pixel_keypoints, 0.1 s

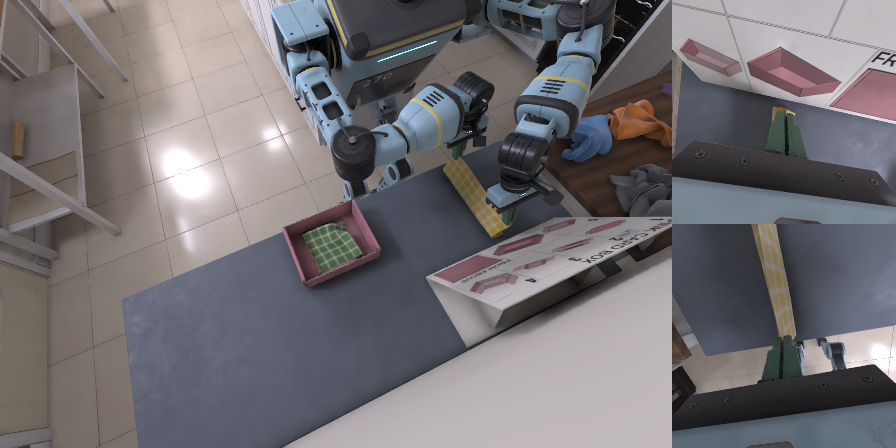R 348 -201 881, 18 48 86, -90 43 -5, 2. L 437 -14 780, 27 64 72, -90 43 -3, 2. Base. Camera 819, -6 -45 -89

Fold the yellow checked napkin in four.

R618358517615401515611405515 L666451519659501517664497516
